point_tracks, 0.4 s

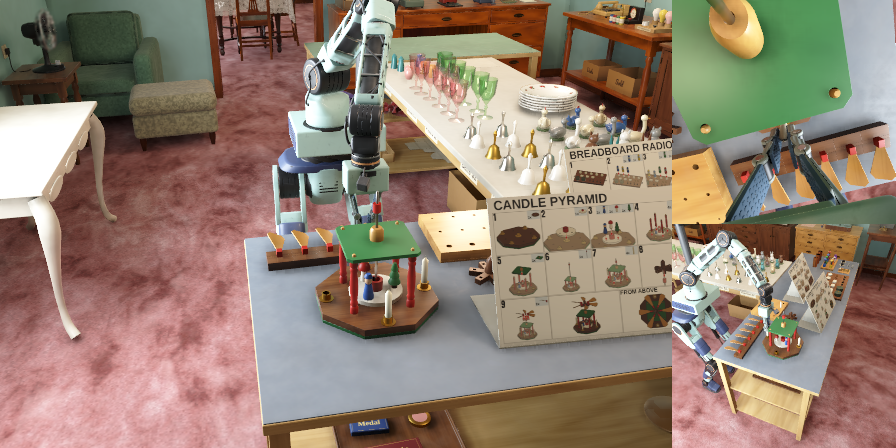R 67 29 1458, 1 90 44, -99 8 -15, 12. Base. Camera 794, -2 -89 -45
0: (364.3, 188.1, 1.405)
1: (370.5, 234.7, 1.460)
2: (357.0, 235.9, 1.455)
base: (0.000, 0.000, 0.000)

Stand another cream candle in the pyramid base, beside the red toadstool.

0: (364.0, 192.6, 1.410)
1: (369.0, 239.1, 1.465)
2: (358.0, 240.0, 1.461)
